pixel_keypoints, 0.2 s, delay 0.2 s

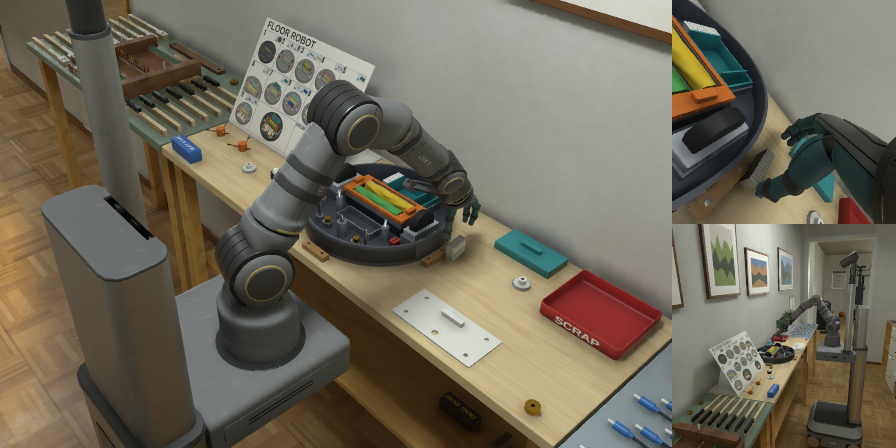R 250 7 1438, -1 81 59, 64 -45 62, 64, tips 12 1 104, 18 78 105, 4 78 105. Base. Camera 922, 1 -81 -59

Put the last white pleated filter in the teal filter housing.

R625451514607537512630508514t500500500i500500500m500500500
